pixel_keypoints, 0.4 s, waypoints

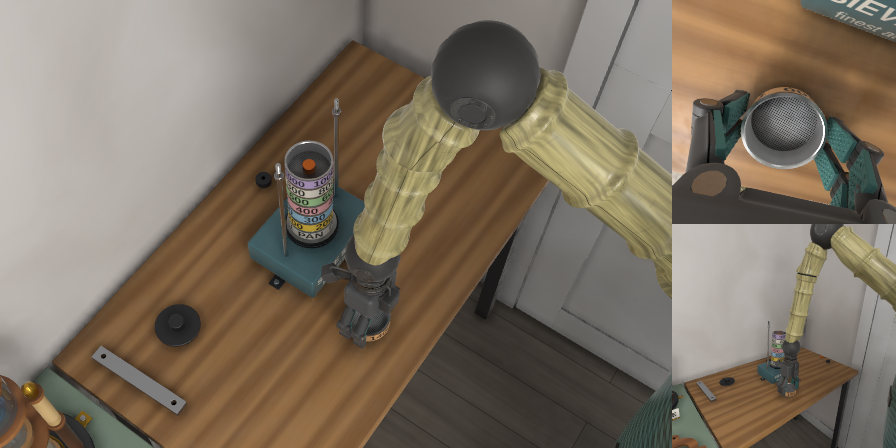R 57 165 1572, 0 51 86, 58 -70 42, 82. Camera 1458, 0 -52 -86

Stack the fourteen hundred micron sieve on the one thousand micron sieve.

R533589497516662499544607496
